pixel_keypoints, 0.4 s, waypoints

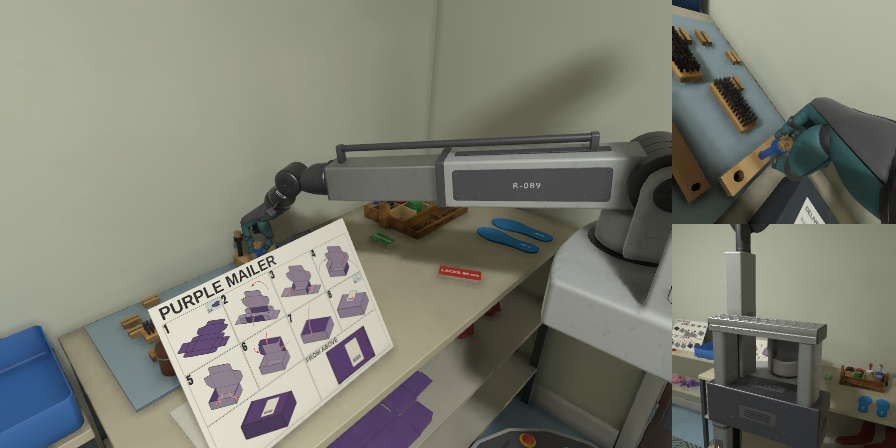R -201 62 1127, 2 89 46, -91 -17 38, 18, tips 15 30 122, 24 64 123, 6 63 123, -9 30 75, -17 31 66. Base. Camera 675, -2 -89 -46

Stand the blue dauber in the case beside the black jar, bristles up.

R418439484427505487420503482t502515495i498490498m501492497r500498494l501499493 B500500500
